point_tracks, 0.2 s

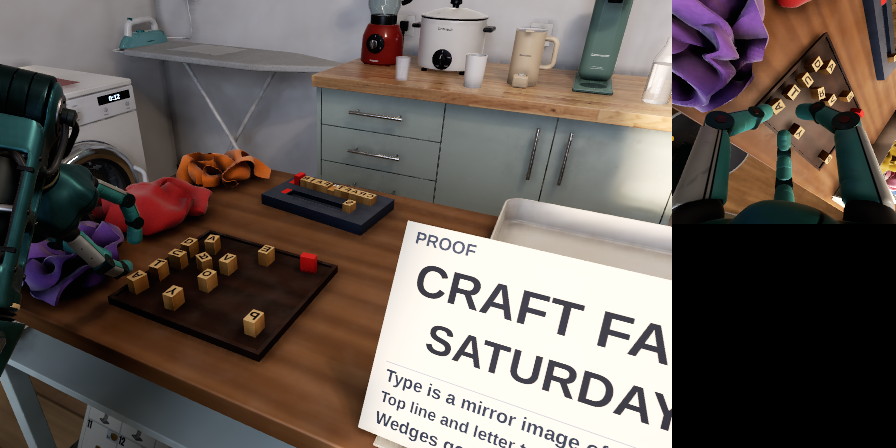R -279 35 618, 29 55 79, 96 -15 -24, 32, tips 0 -24 153, 22 12 153, -21 12 152. Base. Camera 406, 2 -88 -47
0: (46.2, 195.0, 0.523)
1: (100.0, 253.2, 0.624)
2: (134.6, 247.6, 0.612)
3: (0.000, -0.024, 0.153)
4: (0.022, 0.012, 0.153)
5: (-0.021, 0.012, 0.152)
base: (0.000, 0.000, 0.000)

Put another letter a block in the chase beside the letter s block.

0: (47.1, 196.0, 0.524)
1: (100.7, 253.8, 0.625)
2: (135.5, 248.2, 0.613)
3: (0.000, -0.025, 0.153)
4: (0.022, 0.013, 0.152)
5: (-0.020, 0.012, 0.152)
